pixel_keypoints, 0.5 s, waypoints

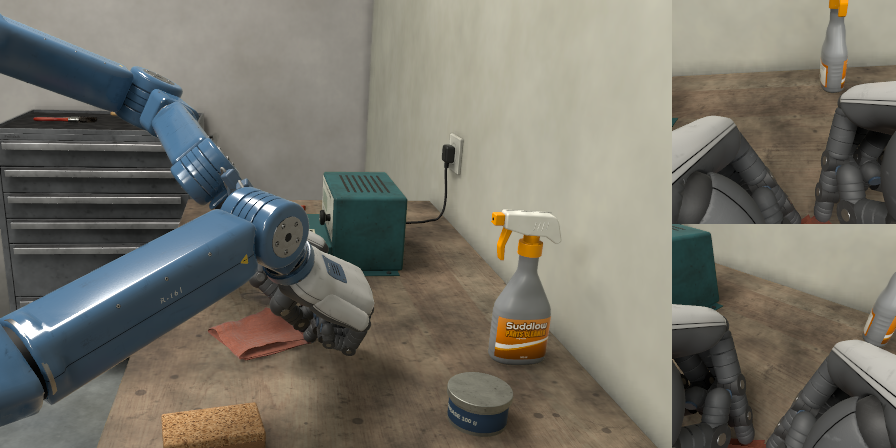R -36 164 982, -25 72 65, 93 0 36, 0, tips 30 62 114, 25 66 176, 9 62 106, -14 57 94, -32 55 85. L -54 150 1023, 12 98 -17, -90 3 -44, 0, tips 30 -63 114, 24 -68 177, 9 -62 106, -14 -57 94, -31 -55 85. Camera 469, 4 -95 -30

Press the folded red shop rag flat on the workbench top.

R495582505t500500500i499502501m500500500r500500500l500499500 L456530500t501500501i499496501m500500500r500500501l500500500
